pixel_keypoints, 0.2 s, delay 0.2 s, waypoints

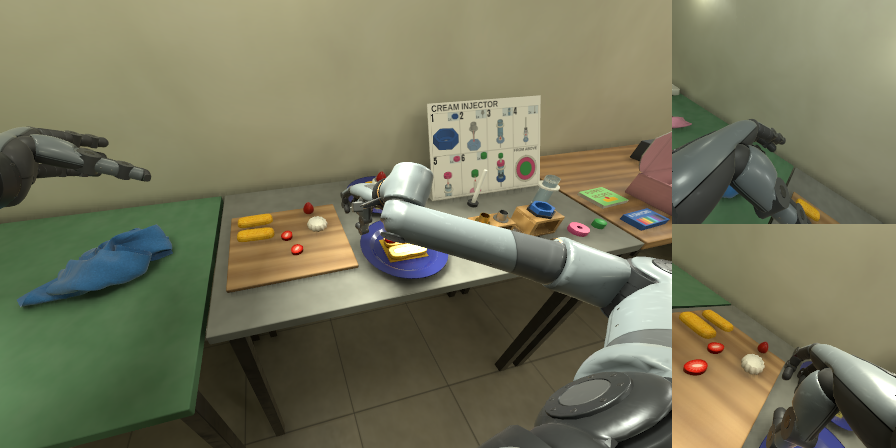R 44 -10 669, -18 67 72, -32 -73 60, 24, tips 18 19 107, 26 74 109, 6 44 75, -13 40 66. L -309 -88 380, 45 -5 89, 83 39 -39, 96, tips 17 13 122, 29 -106 123, 6 -107 125, -18 -107 121. Base. Head -23 39. Camera 503, 0 -78 -63

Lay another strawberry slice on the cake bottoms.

R506432511501499505493486495t500500500i500500500m500500499r500500499 L146378501 B500500501 E498501
